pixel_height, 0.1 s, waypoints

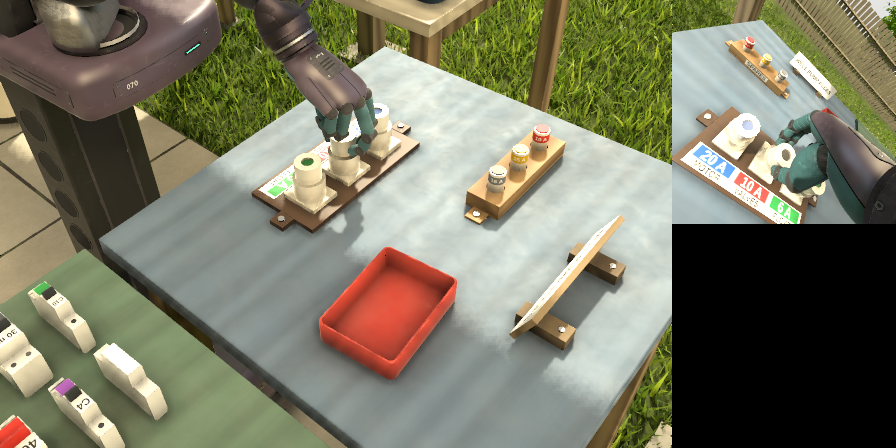R -16 597 758, -1 100 -1, 81 0 -58, 25, tips 14 26 124, 24 65 125, 7 67 125, -10 42 56, -22 42 51. Camera 659, -3 71 71, 100 5 0

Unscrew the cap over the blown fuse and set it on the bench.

R342138062501464499485t504540482i497479492m498478490r501500500l501499501
